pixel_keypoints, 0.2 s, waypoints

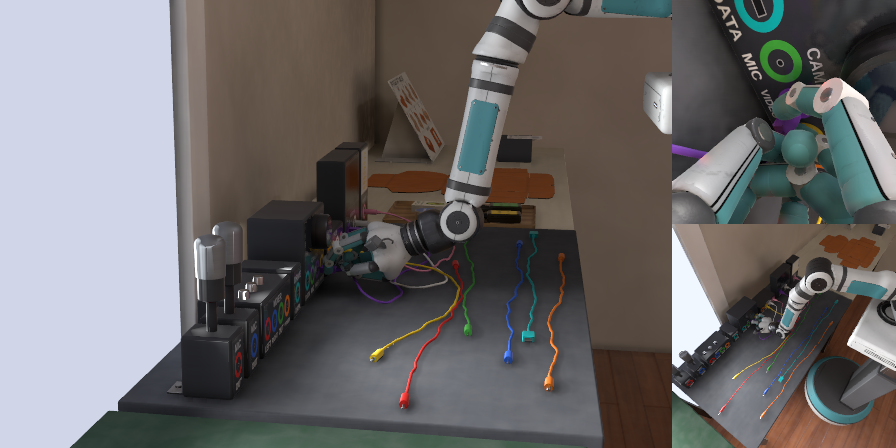R -9 82 1870, -89 35 29, 10 -47 88, 27, tips 0 24 114, 8 -12 139, 2 17 143, 19 -13 94, 24 8 72. Base. Camera 519, 0 -98 -21

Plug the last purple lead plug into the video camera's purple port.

R551532500490576501492558499t500509476i500513499m507487497r493497499l497499520 B500500500
